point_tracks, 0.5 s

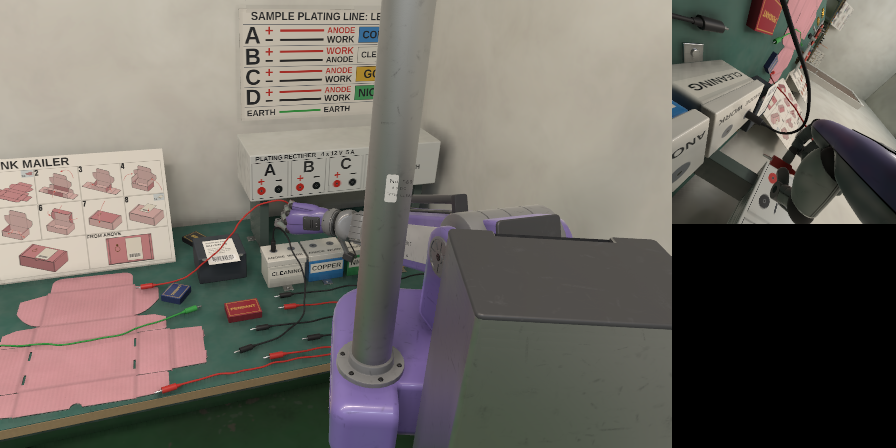R -115 -22 1418, -38 -30 87, -92 12 -36, 0, tips 18 37 104, 19 57 104, 7 32 69, -8 29 64, -17 30 56. Base. Camera 819, 5 -88 -47
0: (305.2, 229.3, 1.314)
1: (292.7, 213.8, 1.422)
2: (285.0, 214.8, 1.415)
3: (0.018, 0.037, 0.104)
4: (0.019, 0.057, 0.104)
5: (0.007, 0.032, 0.069)
6: (-0.008, 0.029, 0.064)
7: (-0.017, 0.030, 0.056)
base: (0.000, 0.000, 0.000)

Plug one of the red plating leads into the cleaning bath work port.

0: (304.7, 248.4, 1.335)
1: (292.5, 232.1, 1.444)
2: (284.9, 233.2, 1.437)
3: (0.021, 0.056, 0.091)
4: (0.024, 0.038, 0.090)
5: (0.007, 0.033, 0.069)
6: (-0.008, 0.029, 0.063)
7: (-0.017, 0.030, 0.057)
